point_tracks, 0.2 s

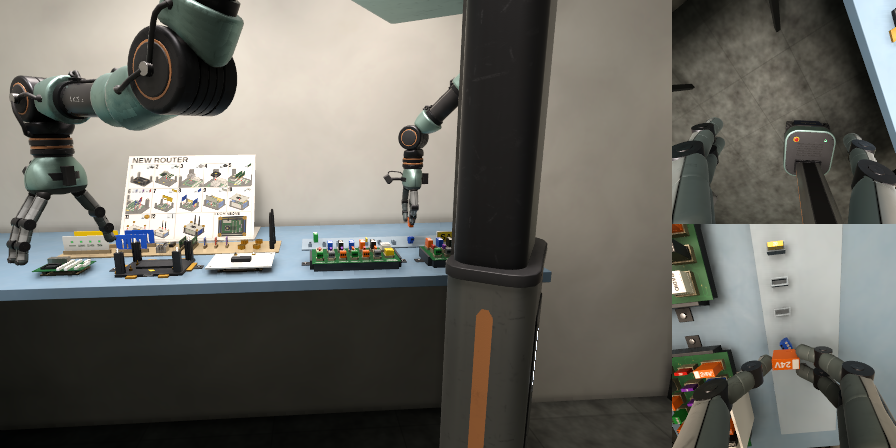R 223 -19 1231, 1 98 22, -1 -22 98, 23, tips 0 -20 145, 12 21 146, -12 21 146. L -457 34 701, 1 98 21, 49 -19 85, 126, tips 0 75 145, 12 -74 147, -12 -74 147. Base. Camera 334, -1 -98 -21
0: (411.3, 176.5, 1.204)
1: (411.3, 218.3, 1.210)
2: (408.5, 215.3, 1.252)
3: (0.000, -0.020, 0.145)
4: (0.012, 0.021, 0.146)
5: (-0.012, 0.021, 0.146)
10: (55.4, 171.9, 0.676)
11: (107.4, 233.6, 0.764)
12: (17.2, 253.7, 0.639)
13: (0.000, 0.075, 0.145)
14: (0.012, -0.074, 0.147)
15: (-0.012, -0.074, 0.147)
base: (0.000, 0.000, 0.000)

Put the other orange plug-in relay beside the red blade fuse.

0: (397.2, 177.3, 1.183)
1: (399.1, 219.2, 1.197)
2: (393.1, 217.4, 1.222)
3: (0.000, -0.017, 0.144)
4: (0.012, 0.019, 0.146)
5: (-0.012, 0.018, 0.146)
10: (55.4, 171.9, 0.676)
11: (107.6, 233.6, 0.764)
12: (17.4, 253.7, 0.639)
